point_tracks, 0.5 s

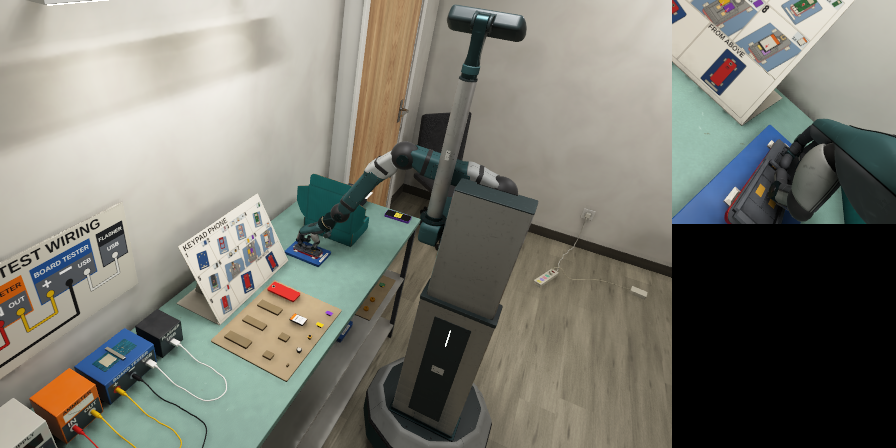R -126 102 1889, -16 85 50, -91 -33 27, 0, tips 18 35 106, 19 52 107, 6 45 64. Base. Camera 1150, 9 -83 -55
0: (308.6, 223.1, 1.829)
1: (306.9, 248.5, 1.886)
2: (302.6, 246.8, 1.891)
3: (0.018, 0.035, 0.106)
4: (0.019, 0.052, 0.107)
5: (0.006, 0.045, 0.064)
base: (0.000, 0.000, 0.000)

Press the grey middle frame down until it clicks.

0: (308.6, 223.2, 1.829)
1: (307.8, 248.9, 1.885)
2: (301.7, 246.6, 1.893)
3: (0.018, 0.029, 0.106)
4: (0.018, 0.062, 0.107)
5: (0.006, 0.043, 0.071)
